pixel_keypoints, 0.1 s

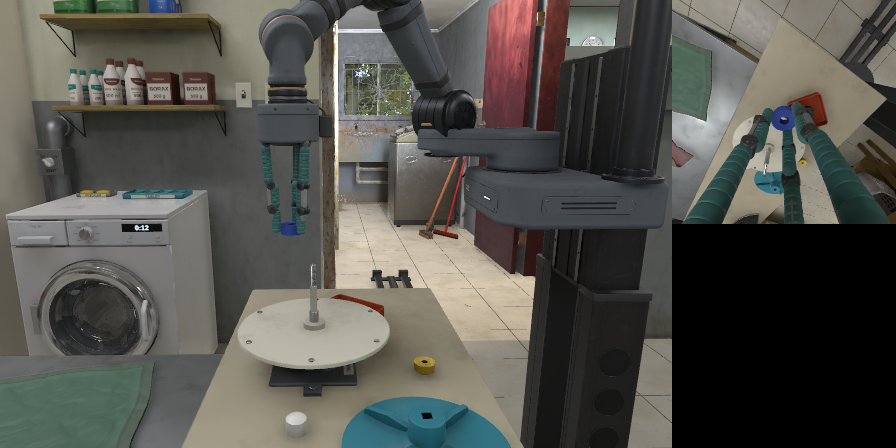R -77 -2 799, 1 97 23, 27 -22 94, 35. Camera 350, -1 -98 -22

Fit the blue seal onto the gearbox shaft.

R458384434455501437465491435
